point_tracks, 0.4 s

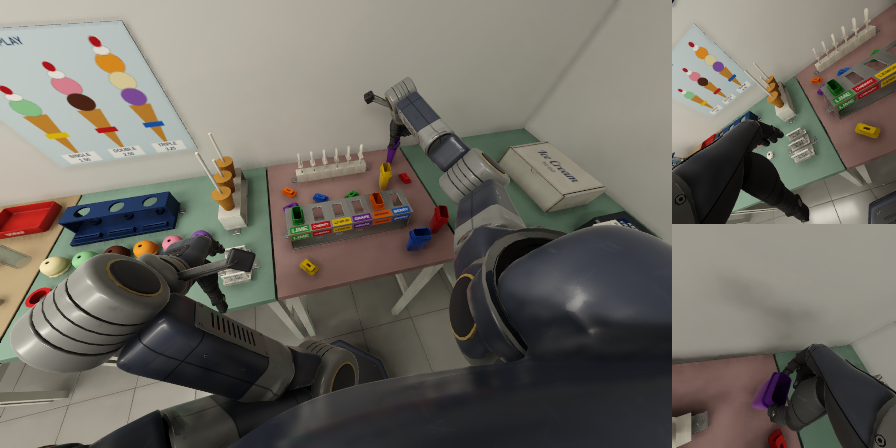R 215 -300 813, 0 57 82, 51 -70 49, 27, tips 15 16 124, 15 74 125, 6 43 70, -10 40 62, -21 39 57. L -216 97 415, 0 58 82, 36 76 -54, 96, tips 15 12 123, 21 -106 124, 4 -106 125, -13 -107 122, -28 -104 102. Base. Camera 1420, 0 -57 -82
0: (402.4, 107.4, 0.715)
1: (391.8, 143.8, 0.801)
2: (396.8, 137.0, 0.825)
3: (0.015, 0.016, 0.124)
4: (0.015, 0.074, 0.125)
5: (0.006, 0.043, 0.070)
6: (-0.010, 0.040, 0.062)
7: (-0.021, 0.039, 0.057)
10: (182.3, 242.4, 0.317)
11: (220.9, 305.1, 0.384)
12: (216.1, 249.2, 0.446)
13: (0.015, 0.012, 0.123)
14: (0.021, -0.106, 0.124)
15: (0.004, -0.106, 0.125)
16: (-0.013, -0.107, 0.122)
17: (-0.028, -0.104, 0.102)
base: (0.000, 0.000, 0.000)

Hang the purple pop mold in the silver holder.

0: (403.2, 88.7, 0.624)
1: (392.7, 131.1, 0.714)
2: (395.3, 125.9, 0.731)
3: (0.016, 0.033, 0.121)
4: (0.017, 0.057, 0.122)
5: (0.006, 0.044, 0.066)
6: (-0.010, 0.040, 0.059)
7: (-0.021, 0.039, 0.054)
10: (182.2, 242.4, 0.317)
11: (220.9, 305.2, 0.384)
12: (216.0, 249.3, 0.446)
